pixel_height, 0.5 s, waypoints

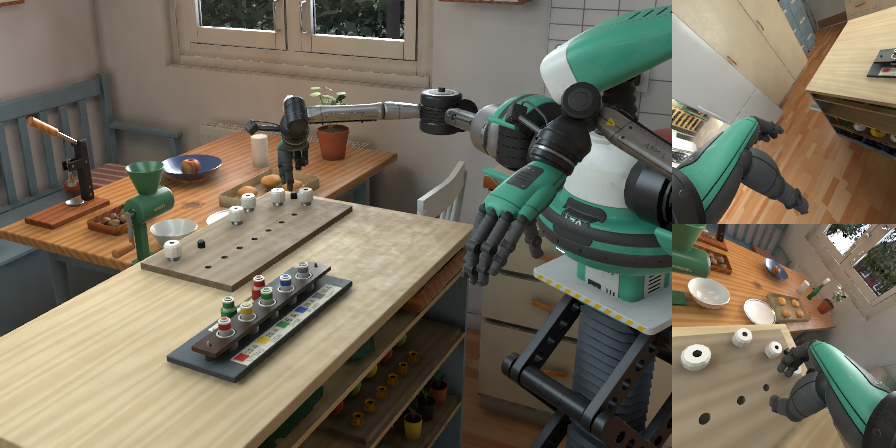R -130 638 1843, 1 100 1, -18 0 98, 36, tips 15 21 124, 24 72 125, 6 72 125, -10 40 66, -21 39 60. L 215 450 962, 0 100 0, 86 0 52, 96, tips 15 12 123, 21 -106 124, 4 -106 125, -13 -107 122, -28 -104 102. Base. Camera 747, -1 38 93, 100 2 0

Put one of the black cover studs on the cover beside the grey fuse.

R292173085501533501499t500501499i500499500m500500500r500500500l500500500 L503259298 B500500500
